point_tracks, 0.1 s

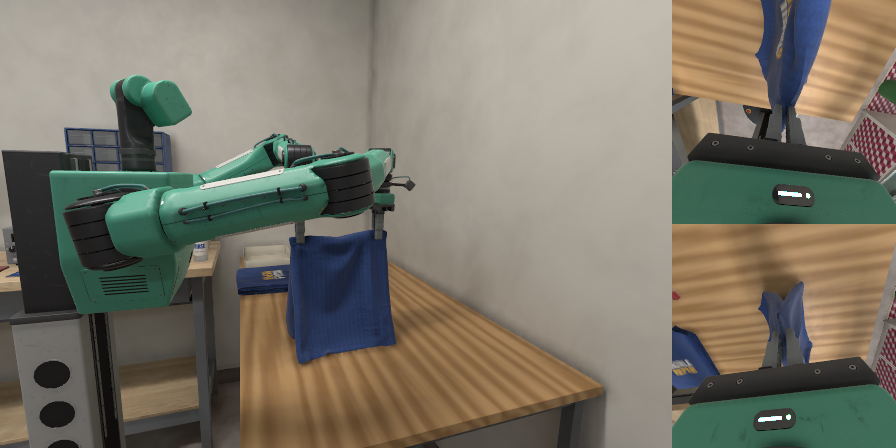R 119 31 910, -1 99 15, 30 15 -94, 8. L -97 38 844, 0 99 15, 30 14 -94, 7. Base. Camera 477, 1 -99 -15
0: (377.7, 191.9, 0.891)
1: (374.2, 232.8, 0.923)
2: (378.3, 234.6, 0.896)
10: (298.3, 192.2, 0.826)
11: (299.9, 238.1, 0.832)
12: (298.0, 236.2, 0.857)
base: (0.000, 0.000, 0.000)

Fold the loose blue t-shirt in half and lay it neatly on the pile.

0: (377.4, 191.9, 0.891)
1: (374.1, 232.9, 0.922)
2: (377.8, 234.5, 0.898)
10: (298.3, 192.1, 0.826)
11: (299.9, 238.0, 0.832)
12: (298.0, 236.1, 0.857)
